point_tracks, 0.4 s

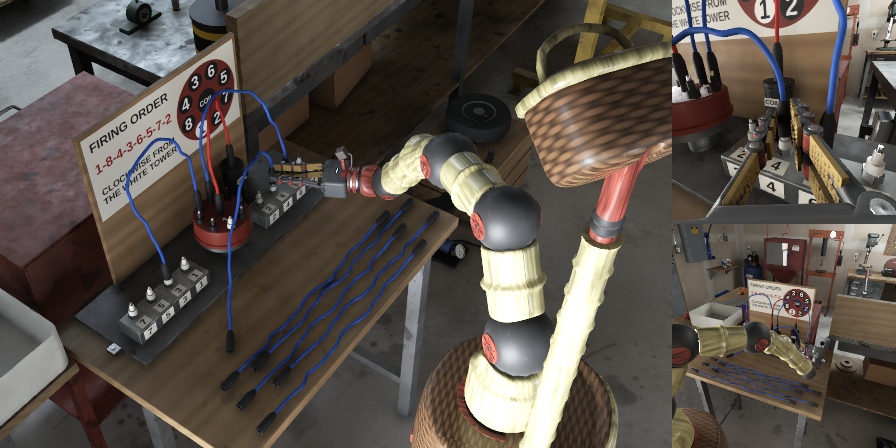R -143 -123 2018, -98 -8 16, 17 -70 70, 16. Base. Camera 1440, 0 -71 -70
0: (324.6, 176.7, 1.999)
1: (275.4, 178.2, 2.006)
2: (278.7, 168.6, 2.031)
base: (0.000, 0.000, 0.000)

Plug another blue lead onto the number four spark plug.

0: (325.5, 186.4, 2.013)
1: (277.8, 188.0, 2.031)
2: (279.6, 182.6, 2.045)
